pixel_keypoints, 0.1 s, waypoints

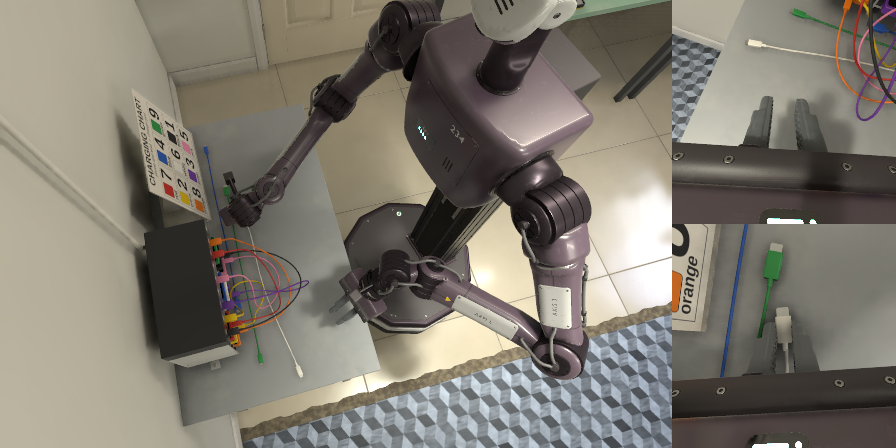R -276 -46 1337, -27 -6 96, 86 -47 21, 14. L 6 217 1127, -58 58 58, -51 -81 29, 21. Base. Camera 1255, 4 -37 -93

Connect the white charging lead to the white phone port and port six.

R424463489416464491422460489 L529585513495613512504634512 B500500499
